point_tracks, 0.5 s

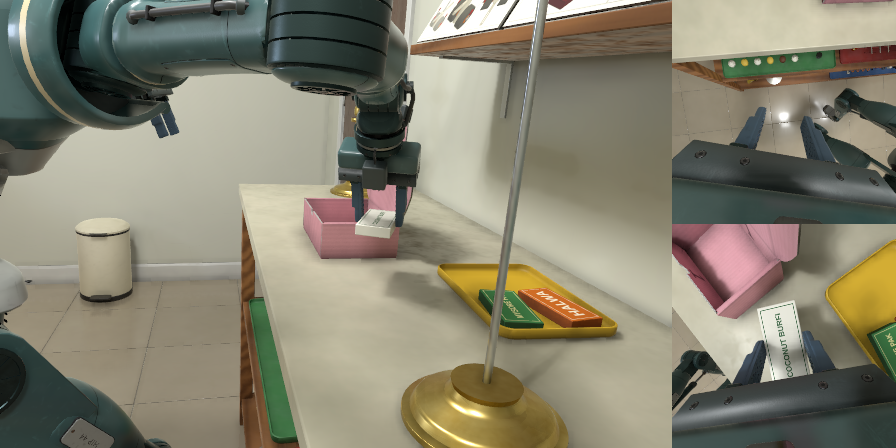R 67 -14 803, 5 78 62, 97 11 -22, 51. L -369 -205 1149, 33 92 22, -10 26 -96, 49. Base. Camera 1096, 6 -97 -25
0: (378.5, 145.9, 0.729)
1: (355.8, 211.5, 0.811)
2: (401.5, 216.6, 0.796)
10: (144.5, 75.8, 1.122)
11: (160.2, 131.0, 1.115)
12: (173.0, 128.0, 1.182)
base: (0.000, 0.000, 0.000)

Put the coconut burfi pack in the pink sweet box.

0: (356.3, 137.9, 0.853)
1: (326.5, 196.4, 0.921)
2: (364.3, 197.3, 0.934)
10: (144.8, 76.0, 1.123)
11: (160.5, 131.1, 1.116)
12: (173.3, 128.2, 1.183)
